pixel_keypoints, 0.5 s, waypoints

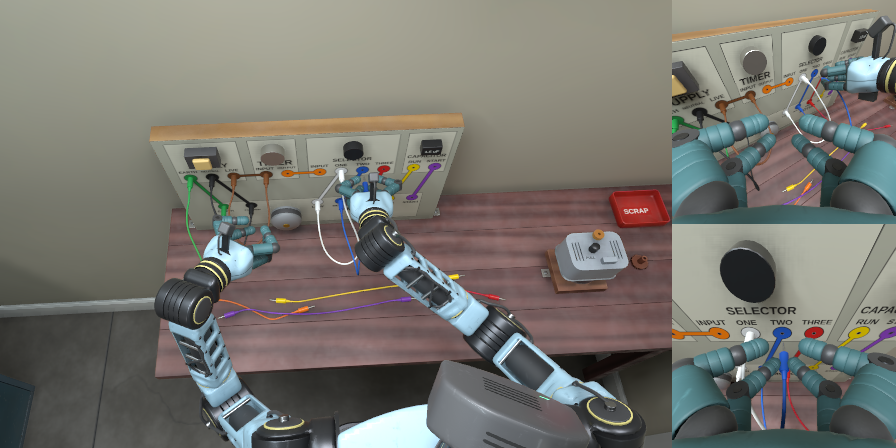R 64 -87 1086, -6 -58 81, 100 -6 3, 25, tips 19 -21 109, 19 21 110, -19 11 132, -19 -11 132. L -145 8 960, 41 -52 75, 89 40 -21, 25, tips 19 20 109, 19 -21 109, -19 -17 131, -19 17 131. Base. Camera 1996, 0 -46 -89

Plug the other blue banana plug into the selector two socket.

R534482502515436502539434502t500500500i500500500m500487495r500512496 L387562500432511501413499499t500499499i500500500m500499500r500500499 B500500500
